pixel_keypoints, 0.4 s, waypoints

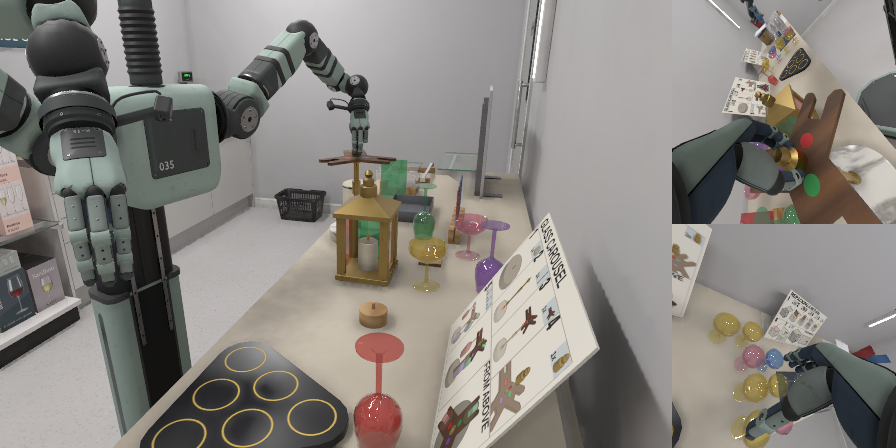R -211 26 429, 1 94 33, 46 29 -84, 81, tips 13 -10 103, 18 89 104, 3 90 105, -11 90 102. L 61 -221 1327, 2 94 33, -7 -33 94, 26, tips 12 -20 104, 21 -58 105, 5 -59 105, -8 -36 46. Base. Camera 513, -1 -94 -33

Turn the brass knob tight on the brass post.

R257349500278514500282568499 L518326501512386498525389504t500503500i500497500m500496500r500500500 B500500500
